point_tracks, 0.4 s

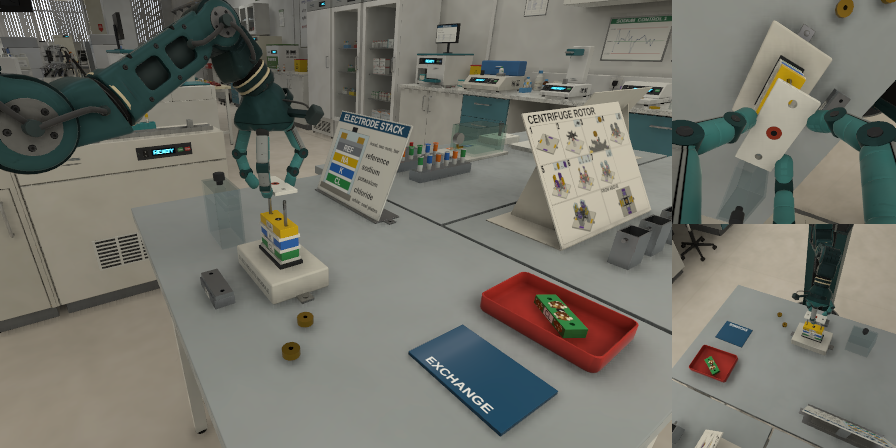R -113 -69 654, -1 91 41, -84 21 -49, 49, tips 0 -36 153, 27 16 152, -27 16 151. Base. Camera 385, 0 -91 -41
0: (263.7, 109.1, 0.605)
1: (286.9, 179.2, 0.671)
2: (248.8, 185.7, 0.637)
3: (0.000, -0.036, 0.153)
4: (0.027, 0.016, 0.152)
5: (-0.027, 0.016, 0.151)
base: (0.000, 0.000, 0.000)

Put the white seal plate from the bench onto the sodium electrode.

0: (264.0, 112.6, 0.607)
1: (283.2, 182.8, 0.669)
2: (253.7, 188.0, 0.643)
3: (0.000, -0.024, 0.149)
4: (0.025, 0.008, 0.150)
5: (-0.026, 0.009, 0.149)
